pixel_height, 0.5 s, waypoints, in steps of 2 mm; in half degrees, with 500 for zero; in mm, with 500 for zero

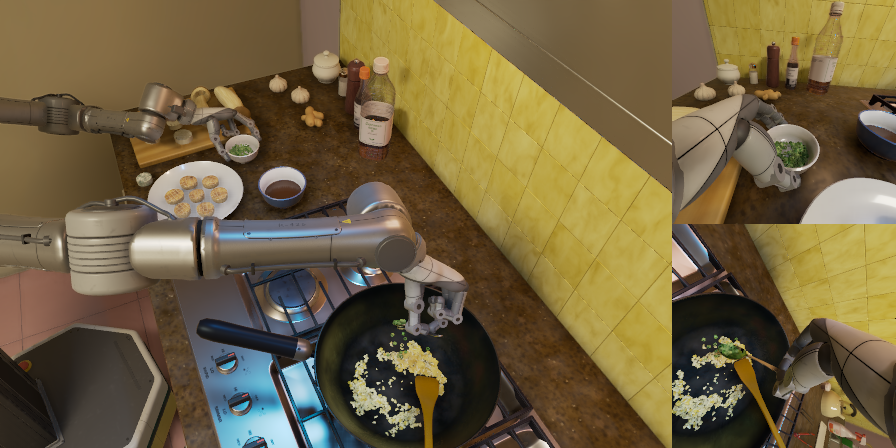R 154 705 387, 1 84 -54, 92 21 33, 0, tips 18 40 122, 20 56 124, 7 47 71, -11 45 63. L -245 873 1025, 51 76 -40, -72 12 -68, 76, tips 11 -5 134, 26 -100 136, 7 -94 135, -11 -47 60. Camera 1814, 1 76 65, 100 -1 0

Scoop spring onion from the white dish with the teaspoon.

R426312561466499496501t500505498i501494497m500500503r500499503 L240146471500500500485t501485500i500506500m500507499r500501500
